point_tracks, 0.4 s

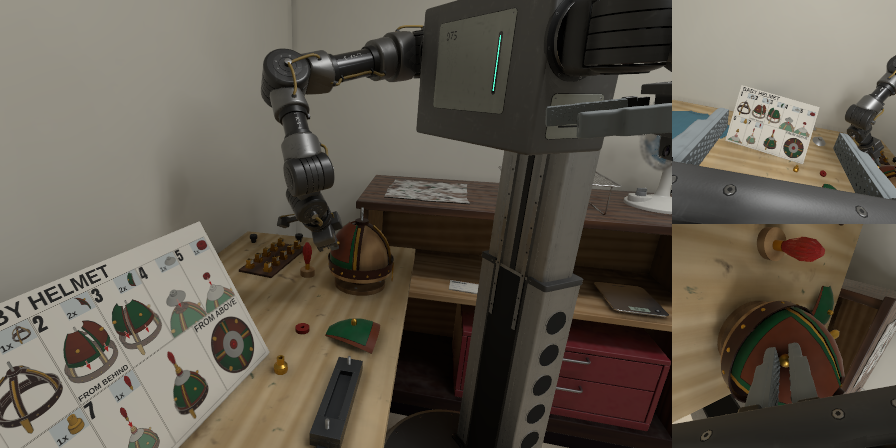R -8 48 1033, 27 47 84, -20 -83 52, 12. L 226 -99 382, -96 3 28, 26 -31 92, 110. Base. Camera 524, 1 -94 -33
0: (317.9, 219.3, 0.932)
1: (333.2, 246.8, 1.025)
2: (330.9, 236.3, 1.041)
10: (729.1, 103.6, 0.348)
11: (556.2, 114.4, 0.441)
12: (596.1, 123.8, 0.322)
base: (0.000, 0.000, 0.000)

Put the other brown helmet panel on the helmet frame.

0: (317.9, 221.8, 0.934)
1: (332.7, 247.1, 1.030)
2: (331.3, 240.4, 1.040)
10: (728.8, 103.5, 0.348)
11: (556.0, 114.4, 0.442)
12: (595.8, 123.7, 0.322)
